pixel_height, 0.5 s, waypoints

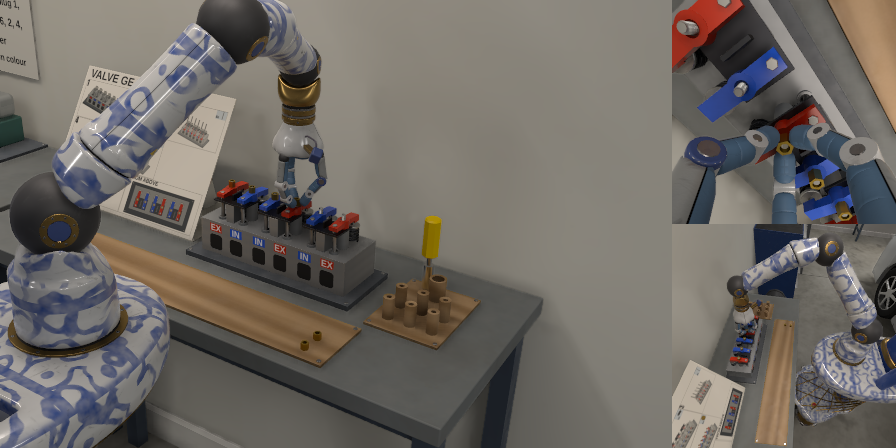R -50 592 1364, 0 100 0, -99 0 13, 11, tips 0 -13 147, 12 7 147, -12 7 146. Base. Camera 737, 2 43 90, 100 -4 0

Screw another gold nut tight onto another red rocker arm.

R296197145500628500489t500511494i486492492m513492492 B500500500
